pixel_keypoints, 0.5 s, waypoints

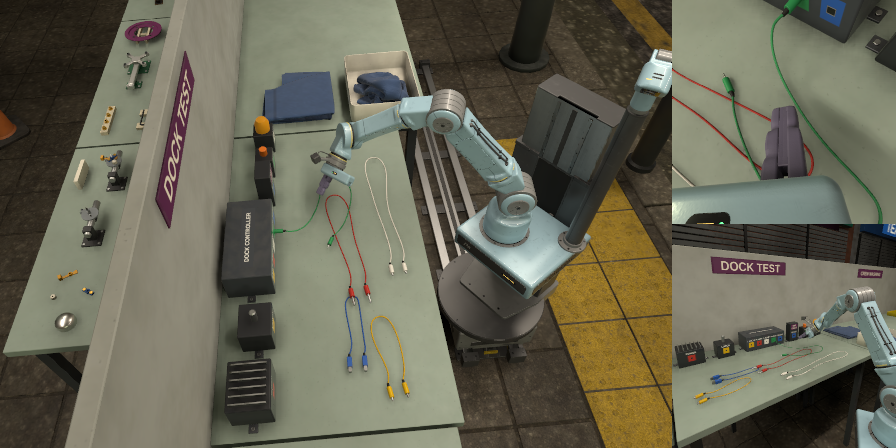R -47 -104 1648, -46 88 10, -78 -45 43, 0. Base. Camera 1297, -5 -63 -77

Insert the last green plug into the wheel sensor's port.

R503403492493457489487454488 B500500500
